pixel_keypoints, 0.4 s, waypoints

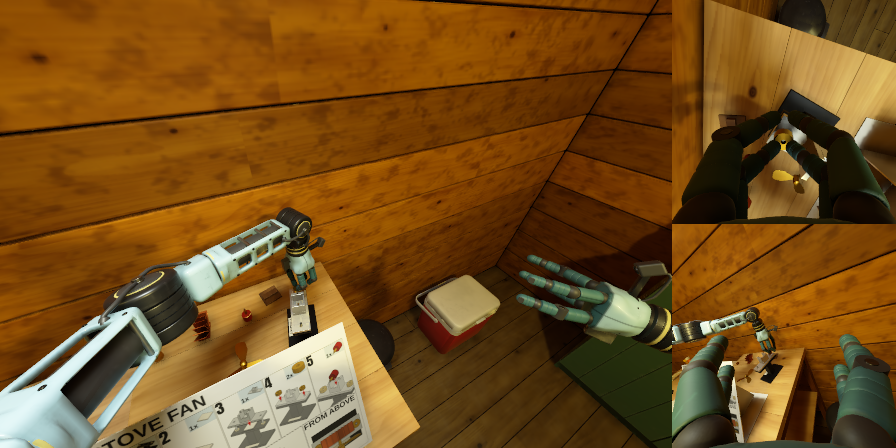R 353 98 430, -76 -35 55, 62 -14 77, 112, tips 19 -66 131, 19 66 131, -19 66 131, -19 -66 131. L -103 173 715, 0 79 62, 67 46 -59, 6, tips 19 11 132, 19 -11 131, -19 -11 131, -19 10 131. Base. Camera 714, 0 -78 -62

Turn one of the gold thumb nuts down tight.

R786634503 L458537503468581509458577498t500500500i500500500m500500501r500503502 B500500500
